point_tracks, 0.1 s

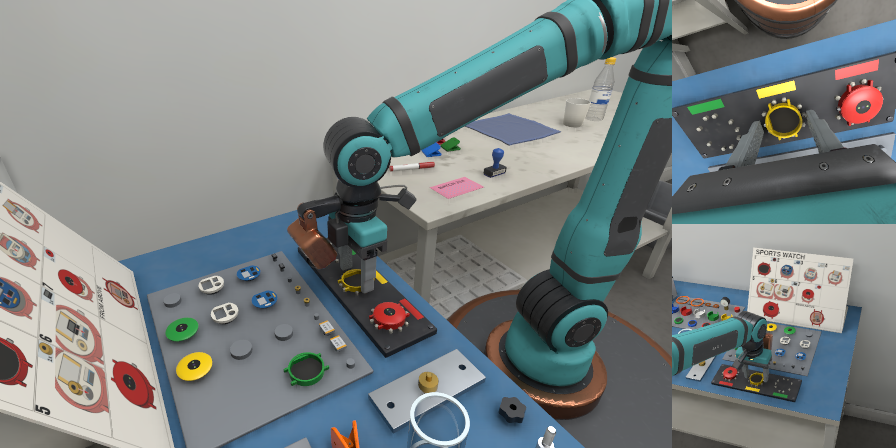R 35 84 746, 3 85 53, 47 46 -76, 61. Camera 1302, -3 -85 -53
0: (355.3, 211.9, 0.682)
1: (344.0, 259.7, 0.776)
2: (367.9, 285.3, 0.715)

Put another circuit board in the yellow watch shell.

0: (354.7, 209.3, 0.679)
1: (343.1, 257.2, 0.775)
2: (367.9, 283.6, 0.711)
